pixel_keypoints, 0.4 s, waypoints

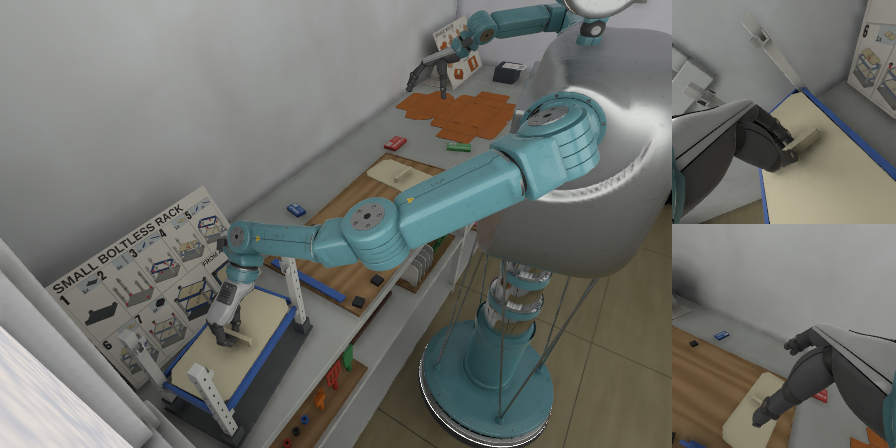R 281 -413 1188, -20 91 38, -79 -37 48, 96, tips 15 -12 123, 21 106 124, 4 106 125. L -225 235 819, 2 78 63, 42 -58 70, 5, tips 15 -35 125, 22 -55 126, 4 -55 126. Base. Camera 835, -6 -76 -65

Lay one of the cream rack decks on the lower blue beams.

R600239500t500500500 L383607499402648509388675489t501516499i500489500m500488499
